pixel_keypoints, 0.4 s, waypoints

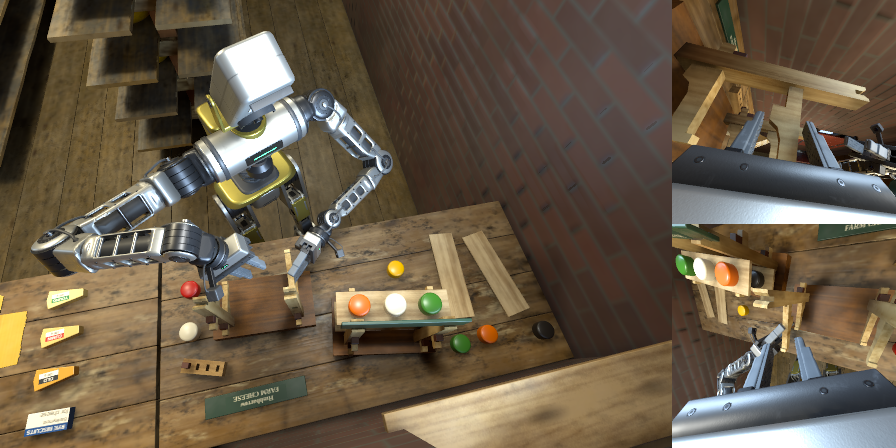R -192 106 768, 41 35 84, -81 55 17, 31. L -123 148 947, -49 78 -40, 4 -44 -90, 55. Base. Camera 1119, 4 -43 -90

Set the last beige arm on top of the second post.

R381545500 L478525500456572518457578483 B500500500
